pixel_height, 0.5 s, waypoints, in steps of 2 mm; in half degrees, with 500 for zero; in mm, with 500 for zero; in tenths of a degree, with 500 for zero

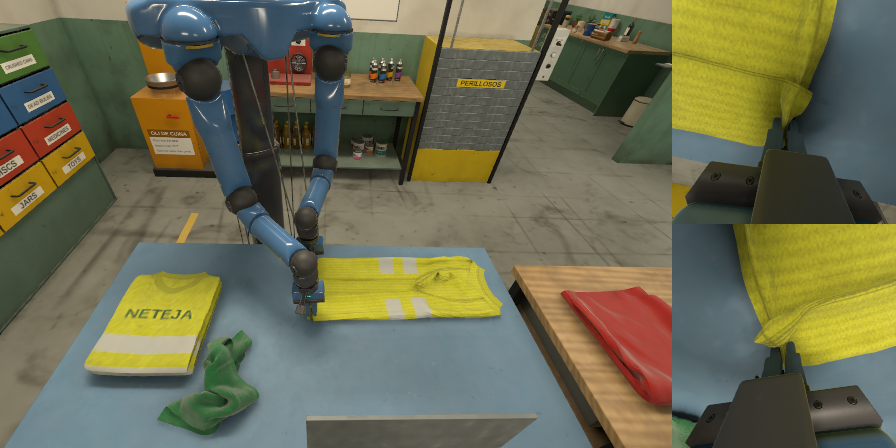R -39 873 592, 9 100 0, 100 -9 4, 9. L -48 875 794, 9 100 0, -100 9 -4, 9. Base. Camera 1690, 3 65 76, 100 -5 0

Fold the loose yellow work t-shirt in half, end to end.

R312310408500500500499 L313264406501500500495 B500500500
